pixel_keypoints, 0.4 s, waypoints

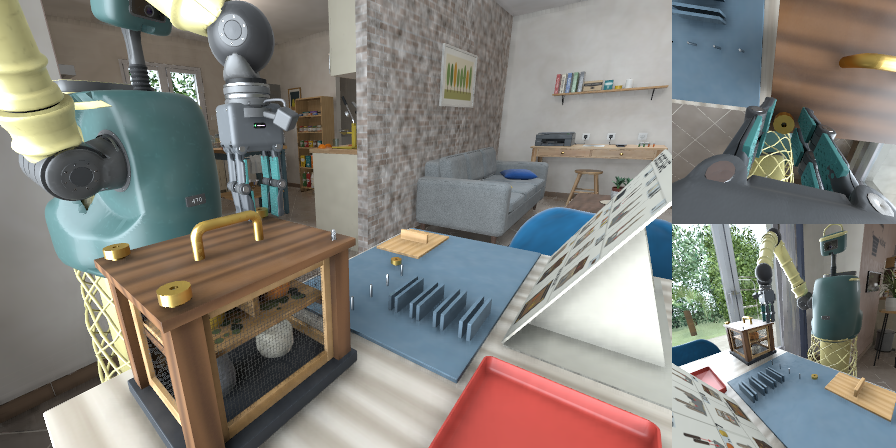R -120 -30 500, 3 96 28, -77 20 -60, 33. Base. Camera 328, -3 -96 -29

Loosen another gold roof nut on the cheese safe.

R414350502439471460408469545 B500500500
